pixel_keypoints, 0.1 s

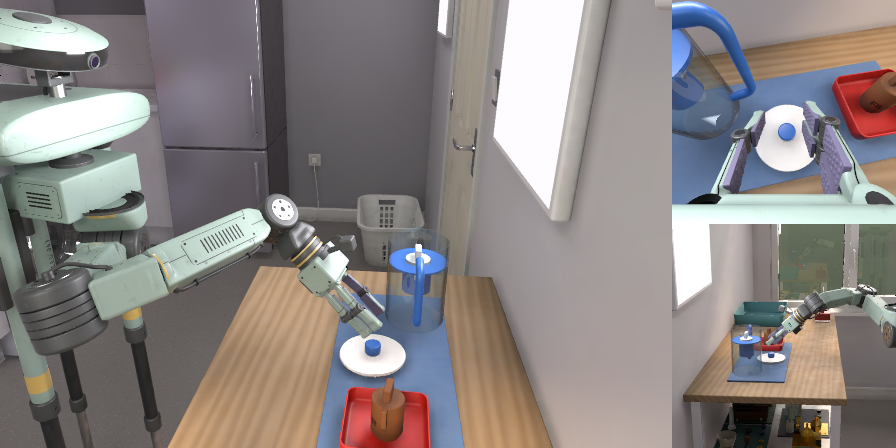R 63 164 945, 70 71 8, -30 40 -87, 48. Base. Camera 615, 0 -92 -39

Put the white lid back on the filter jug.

R485574502536626502528657500 B500500500
